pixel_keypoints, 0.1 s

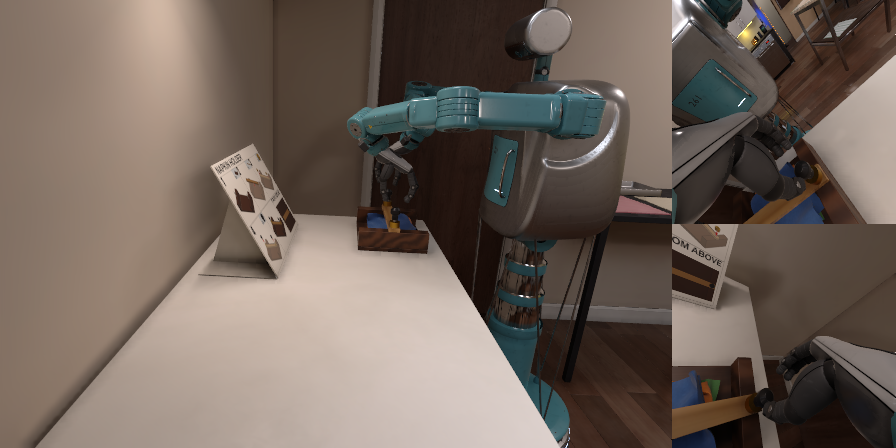R 173 -147 1411, -5 95 30, -70 -25 67, 44, tips 15 17 125, 24 76 126, 6 77 125. L 169 -76 1185, -5 95 30, -100 -5 0, 44, tips 16 -17 124, 24 -76 125, 6 -77 125. Base. Camera 436, 4 -95 -30

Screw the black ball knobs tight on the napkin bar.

R554375498559432496542426500t500500500i500500500m500500500 L563389498547452498572454498t500500500i500500500m500500501
